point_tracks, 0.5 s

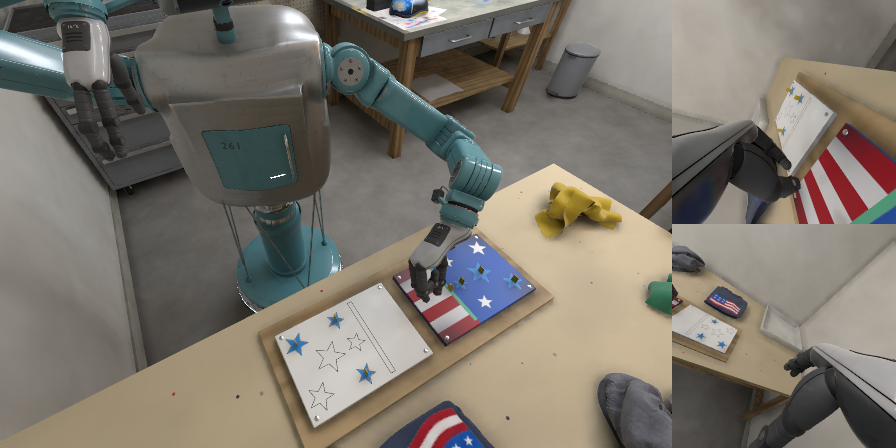R -313 -146 487, 2 66 75, 12 74 -66, 96, tips 15 -12 123, 21 106 124, 4 106 125. L 178 128 605, 17 90 40, 83 -35 44, 5, tips 15 -32 125, 16 -61 125, 7 -44 74. Camera 615, -2 -66 -75
0: (77.5, 39.5, 0.398)
1: (137.9, 106.7, 0.526)
2: (114.0, 148.9, 0.449)
3: (0.015, -0.012, 0.123)
4: (0.021, 0.106, 0.124)
5: (0.004, 0.106, 0.125)
10: (426.9, 234.8, 0.557)
11: (435.0, 288.7, 0.611)
12: (425.6, 294.7, 0.600)
13: (0.015, -0.032, 0.125)
14: (0.016, -0.061, 0.125)
15: (0.007, -0.044, 0.074)

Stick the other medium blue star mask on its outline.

0: (77.7, 39.7, 0.398)
1: (137.9, 106.8, 0.526)
2: (114.1, 149.0, 0.449)
10: (493.5, 218.4, 0.580)
11: (495.1, 272.1, 0.633)
12: (487.1, 277.3, 0.623)
13: (0.016, -0.032, 0.124)
15: (0.007, -0.044, 0.073)
